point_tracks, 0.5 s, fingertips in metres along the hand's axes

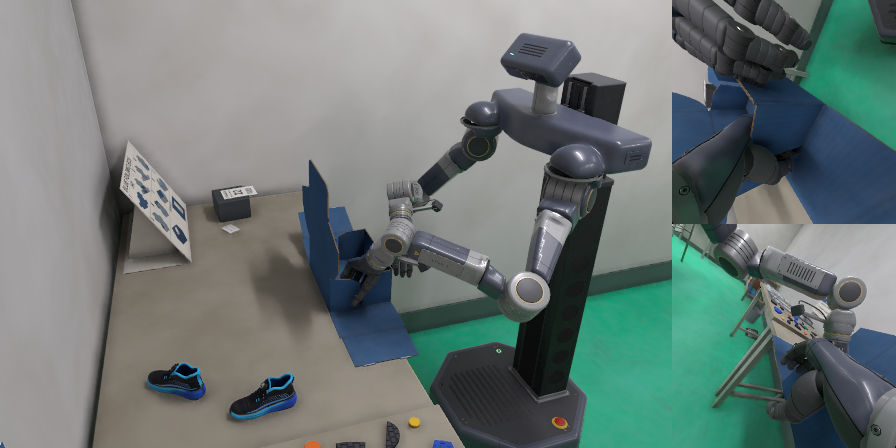R 186 122 1451, -1 100 6, -8 6 -100, 60, tips 15 9 124, 21 84 125, 4 84 125, -12 85 121, -27 87 109. L 47 194 1388, -45 88 13, 14 22 -97, 0, tips 14 -37 124, 20 -51 126, 5 -49 123, -13 -47 122, -27 -49 109. Base. Camera 816, -2 -89 -46
0: (406.0, 223.8, 1.444)
1: (404.5, 266.9, 1.490)
2: (405.9, 271.1, 1.411)
3 thumb: (0.015, 0.009, 0.124)
4 index: (0.021, 0.084, 0.125)
5 middle: (0.004, 0.084, 0.125)
6 ring: (-0.012, 0.085, 0.121)
7 little: (-0.027, 0.087, 0.109)
10: (375.0, 257.9, 1.373)
11: (354.0, 300.6, 1.379)
12: (352.6, 297.9, 1.398)
13 thumb: (0.014, -0.037, 0.124)
14 index: (0.020, -0.051, 0.126)
15 middle: (0.005, -0.049, 0.123)
16 ring: (-0.013, -0.047, 0.122)
17 little: (-0.027, -0.049, 0.109)
base: (0.000, 0.000, 0.000)

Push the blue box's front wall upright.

0: (405.9, 221.9, 1.455)
1: (404.6, 264.8, 1.499)
2: (405.8, 268.7, 1.425)
3 thumb: (0.015, 0.014, 0.124)
4 index: (0.021, 0.079, 0.125)
5 middle: (0.004, 0.079, 0.125)
6 ring: (-0.012, 0.080, 0.122)
7 little: (-0.027, 0.083, 0.109)
10: (374.7, 259.0, 1.374)
11: (353.7, 301.7, 1.380)
12: (352.4, 298.9, 1.399)
13 thumb: (0.015, -0.057, 0.117)
14 index: (0.020, -0.039, 0.122)
15 middle: (0.005, -0.046, 0.122)
16 ring: (-0.013, -0.046, 0.121)
17 little: (-0.028, -0.049, 0.109)
